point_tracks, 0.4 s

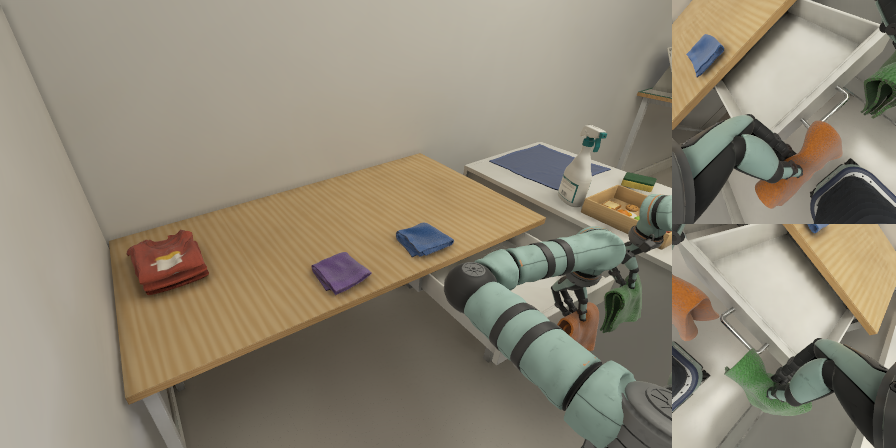R 710 145 962, 26 96 13, -41 -1 91, 3, tips 13 27 106, 18 42 105, 6 44 105. L 539 204 885, 34 93 17, 41 1 -91, 5, tips 13 -24 106, 18 -41 105, 4 -42 105. Base. Camera 1523, -4 -84 -55
0: (616.3, 235.7, 0.946)
1: (629.6, 283.0, 0.951)
2: (619.3, 281.6, 0.973)
3: (0.013, 0.027, 0.106)
4: (0.018, 0.042, 0.105)
5: (0.006, 0.044, 0.105)
10: (561.0, 264.8, 0.865)
11: (579.1, 314.4, 0.873)
12: (568.7, 312.0, 0.896)
13: (0.013, -0.024, 0.106)
14: (0.018, -0.041, 0.105)
15: (0.004, -0.042, 0.105)
base: (0.000, 0.000, 0.000)

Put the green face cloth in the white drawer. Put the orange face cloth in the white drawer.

0: (612.7, 243.9, 0.960)
1: (625.1, 290.4, 0.967)
2: (616.4, 289.0, 0.985)
3: (0.018, 0.066, 0.085)
4: (0.015, 0.019, 0.092)
5: (0.004, 0.033, 0.099)
10: (557.1, 274.1, 0.878)
11: (574.6, 322.2, 0.890)
12: (566.3, 320.1, 0.908)
13: (0.018, -0.066, 0.085)
14: (0.015, -0.018, 0.092)
15: (0.004, -0.030, 0.098)
